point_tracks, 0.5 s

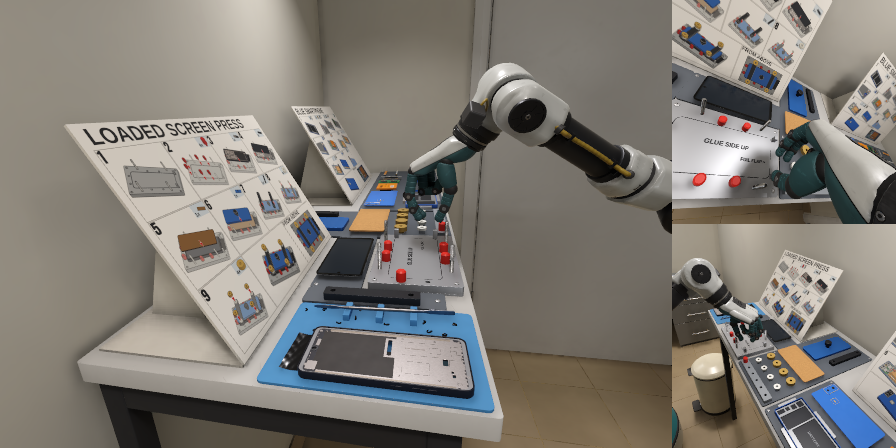R 167 -19 620, 5 95 31, -82 -14 55, 19, tips 15 30 124, 24 64 125, 6 64 125, -10 40 66, -22 39 60. Base. Camera 240, -6 -95 -31
0: (431.0, 143.9, 0.583)
1: (439.5, 213.9, 0.609)
2: (418.3, 211.3, 0.631)
3: (0.015, 0.030, 0.124)
4: (0.024, 0.064, 0.125)
5: (0.006, 0.064, 0.125)
6: (-0.010, 0.040, 0.066)
7: (-0.022, 0.039, 0.060)
base: (0.000, 0.000, 0.000)

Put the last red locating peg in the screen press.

0: (446.5, 145.3, 0.627)
1: (453.9, 210.5, 0.653)
2: (433.7, 208.2, 0.675)
7: (-0.022, 0.040, 0.059)
